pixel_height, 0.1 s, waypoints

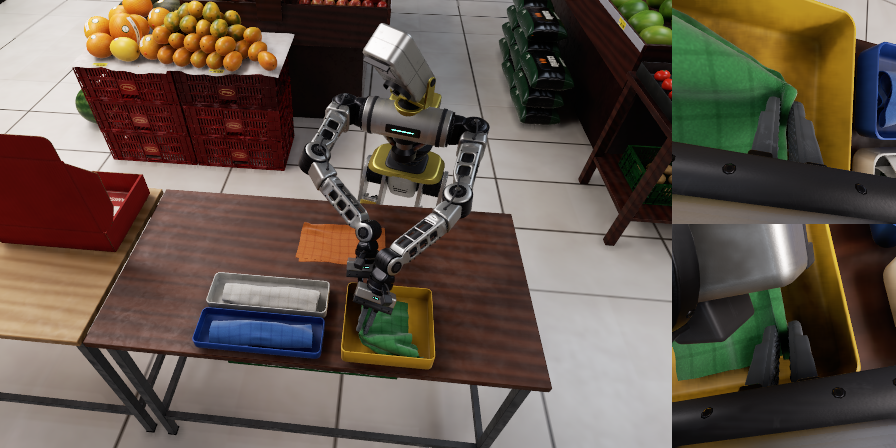R 84 1123 767, -5 81 -58, -99 1 10, 11. L 77 1122 671, -32 81 -49, -94 -23 24, 10. Base. Camera 1159, 0 72 69, 100 0 0

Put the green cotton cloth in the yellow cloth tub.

R362299034500501501495 L361327034500500500495 B500500500
